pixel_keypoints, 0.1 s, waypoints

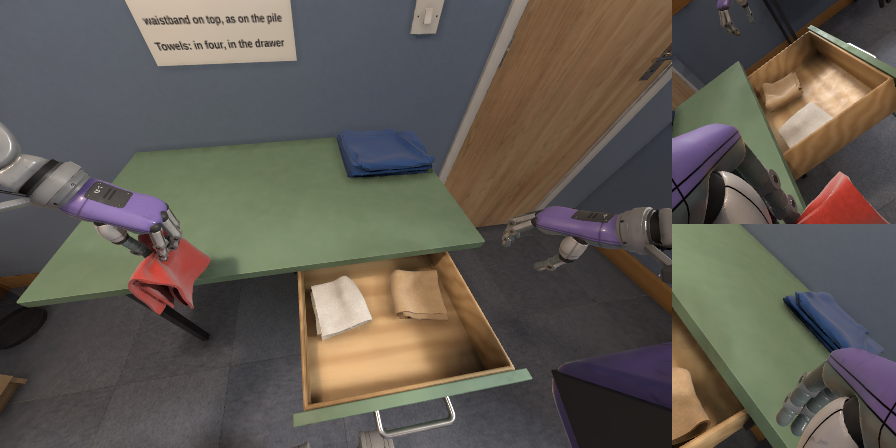R 377 57 448, -5 60 80, -55 -68 48, 50, tips 15 14 124, 21 79 125, 4 80 126, -12 80 122. L -306 49 392, -8 66 74, -99 6 -16, 8, tips 16 -28 125, 22 -51 126, 3 -50 126, -13 -48 122. Base. Head -9 49. Camera 1246, 0 -66 -75

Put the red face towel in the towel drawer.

R741484500705563497669520503t500500500i500500500r500500500 L287490468327562478340560474t501475492i497513494m501506497r500501500 B500500500 E496500
